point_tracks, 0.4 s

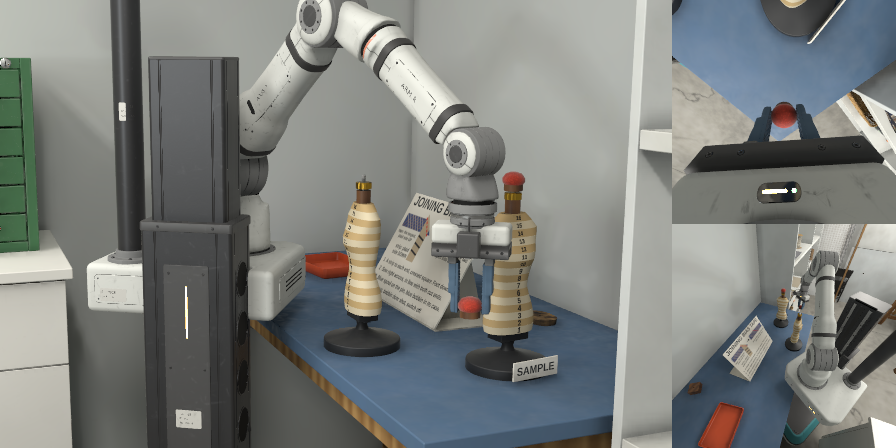R 198 118 1414, 0 99 16, 96 4 -27, 34. Base. Camera 495, 1 -99 -17
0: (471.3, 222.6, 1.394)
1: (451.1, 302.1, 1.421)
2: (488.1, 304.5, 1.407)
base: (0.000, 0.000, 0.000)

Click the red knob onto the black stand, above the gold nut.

0: (438.1, 167.1, 1.445)
1: (429.9, 245.7, 1.464)
2: (442.7, 245.4, 1.467)
